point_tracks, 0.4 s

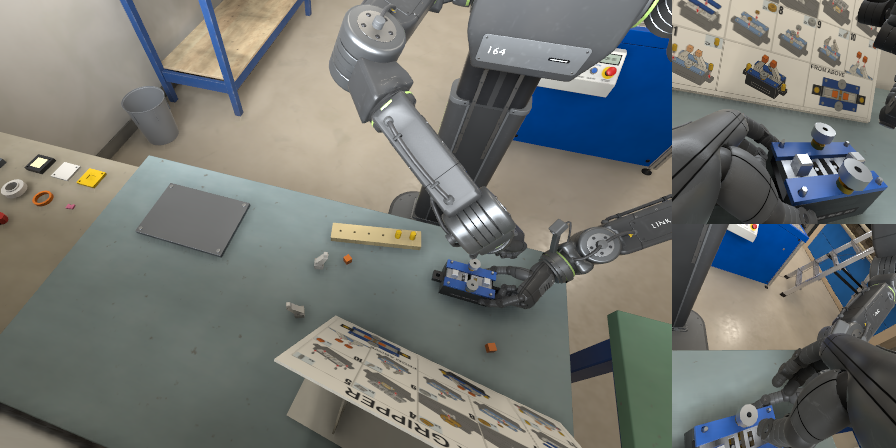R 269 46 626, 1 54 84, 91 -36 22, 30, tips 13 18 105, 20 60 106, 5 61 105, -8 33 55, -18 33 50. L 299 125 687, -80 7 60, 31 -80 51, 35, tips 12 -6 104, 13 -72 106, 5 -37 53, -8 -36 47, -19 -35 43. Base. Camera 677, -1 -54 -84
0: (510.9, 210.8, 0.525)
1: (472.1, 253.8, 0.621)
2: (494.3, 243.4, 0.632)
3: (0.013, 0.018, 0.105)
4: (0.020, 0.060, 0.106)
5: (0.005, 0.061, 0.105)
6: (-0.008, 0.033, 0.055)
7: (-0.018, 0.033, 0.050)
10: (556.4, 288.1, 0.615)
11: (486.4, 273.6, 0.701)
12: (484.0, 298.6, 0.672)
13: (0.012, -0.006, 0.104)
14: (0.013, -0.072, 0.106)
15: (0.005, -0.037, 0.053)
16: (-0.008, -0.036, 0.047)
17: (-0.019, -0.035, 0.043)
base: (0.000, 0.000, 0.000)

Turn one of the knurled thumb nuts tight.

0: (502.4, 223.1, 0.555)
1: (466.6, 262.4, 0.650)
2: (487.9, 252.3, 0.661)
4: (0.020, 0.061, 0.106)
5: (0.005, 0.060, 0.105)
7: (-0.017, 0.033, 0.049)
10: (556.9, 288.1, 0.615)
11: (486.4, 276.9, 0.696)
12: (484.7, 295.1, 0.675)
13: (0.013, -0.027, 0.102)
14: (0.014, -0.053, 0.104)
16: (-0.009, -0.036, 0.047)
17: (-0.018, -0.035, 0.043)
